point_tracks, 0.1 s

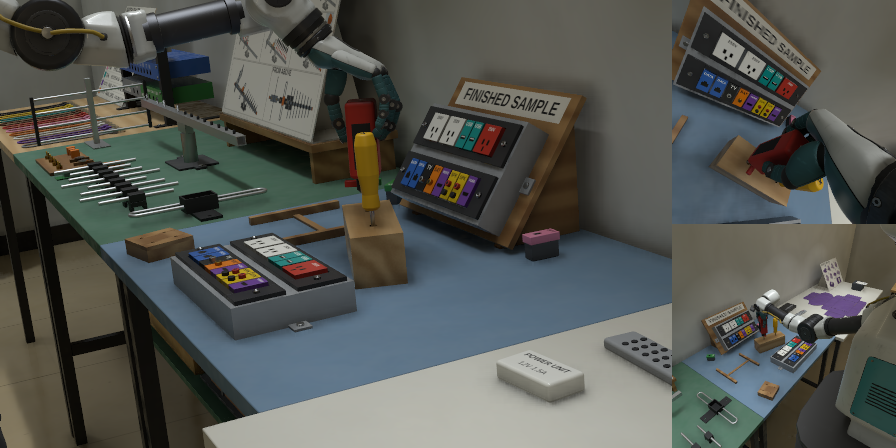R 38 -129 1563, 10 99 13, 99 -11 6, 35, tips 27 21 124, 20 73 126, 3 70 126, -12 63 121, -27 66 110. Base. Camera 455, -10 -96 -25
0: (354.1, 43.8, 1.548)
1: (343.0, 132.4, 1.562)
2: (382.1, 128.3, 1.565)
3: (0.027, 0.021, 0.124)
4: (0.020, 0.073, 0.126)
5: (0.003, 0.070, 0.126)
6: (-0.012, 0.063, 0.121)
7: (-0.027, 0.066, 0.110)
base: (0.000, 0.000, 0.000)

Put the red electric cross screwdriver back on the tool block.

0: (353.7, 44.8, 1.548)
1: (348.2, 132.8, 1.562)
2: (376.5, 129.8, 1.565)
3: (0.025, 0.039, 0.120)
4: (0.020, 0.062, 0.124)
5: (0.003, 0.065, 0.124)
6: (-0.012, 0.061, 0.121)
